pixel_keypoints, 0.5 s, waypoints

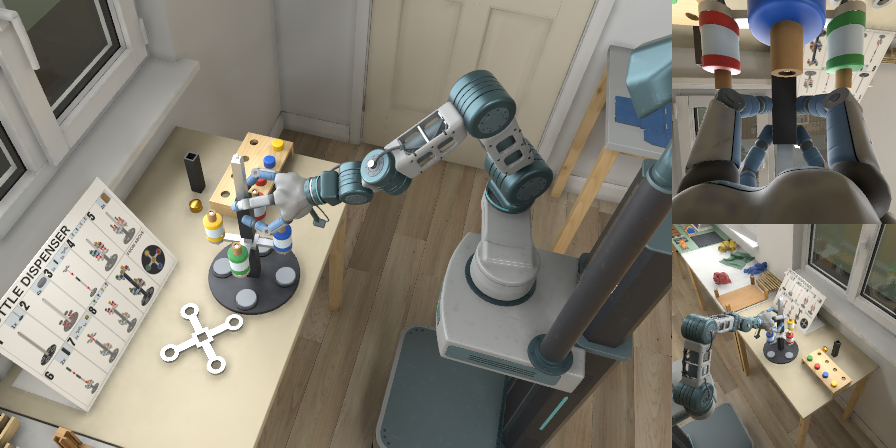R -195 -41 1307, -90 16 40, -39 10 -91, 41, tips 0 -30 156, 30 0 156, 0 30 156, -29 0 156. Base. Camera 1281, 2 -62 -78

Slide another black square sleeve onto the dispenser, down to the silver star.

R458466514416479508405482518t500503499i494500497m500495498r505500498 B500500500
